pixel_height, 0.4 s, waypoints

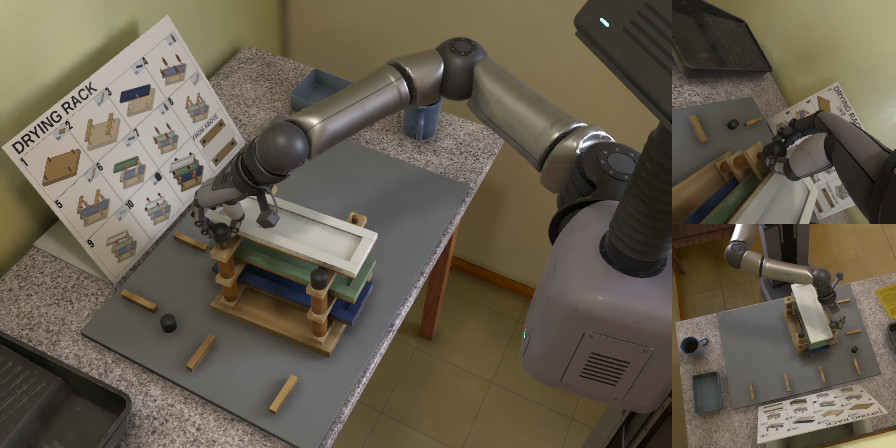R -165 840 720, -2 100 0, -99 -2 16, 16, tips 12 24 104, 21 53 105, 5 53 105, -9 36 47. Base. Camera 1055, 1 75 66, 100 -1 0

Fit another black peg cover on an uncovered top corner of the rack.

R220231211500500500486t502521492i498489496m500490496r500499500 B500500500
